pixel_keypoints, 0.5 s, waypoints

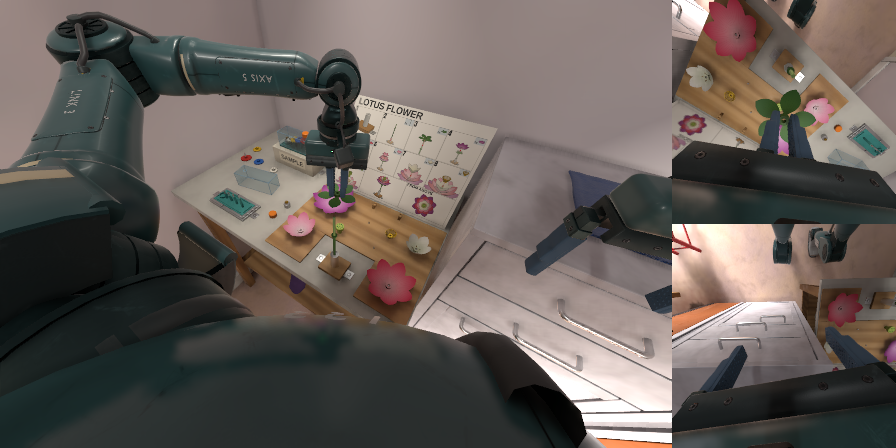R 296 65 254, 0 65 76, -93 -29 24, 110. L 3 -72 480, 0 66 75, -99 -11 9, 13. Base. Head 34 49. Camera 536, 0 -65 -76

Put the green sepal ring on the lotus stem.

R882471502 L497401420492479434502481436 B500500500
